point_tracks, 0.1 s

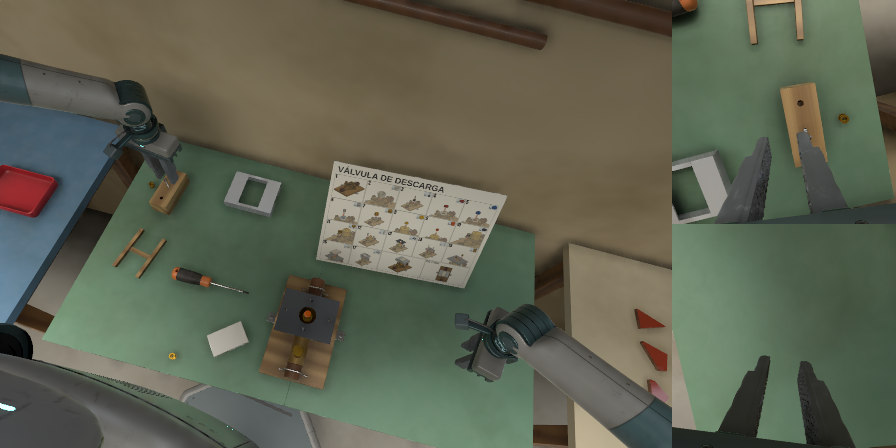R 287 291 885, -9 45 89, 48 -76 43, 31. L -436 -125 1026, -10 45 89, -93 -35 8, 29. Base. Camera 1037, 10 -44 -89
0: (487.5, 344.7, 0.778)
1: (460.1, 364.5, 0.874)
2: (467.8, 343.9, 0.896)
10: (151.1, 145.6, 0.919)
11: (157.3, 171.3, 1.028)
12: (174.3, 177.8, 1.024)
base: (0.000, 0.000, 0.000)

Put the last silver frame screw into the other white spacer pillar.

0: (487.4, 344.7, 0.778)
1: (460.1, 364.5, 0.874)
2: (467.7, 343.9, 0.896)
10: (145.3, 143.6, 0.947)
11: (151.1, 169.4, 1.054)
12: (168.5, 174.5, 1.053)
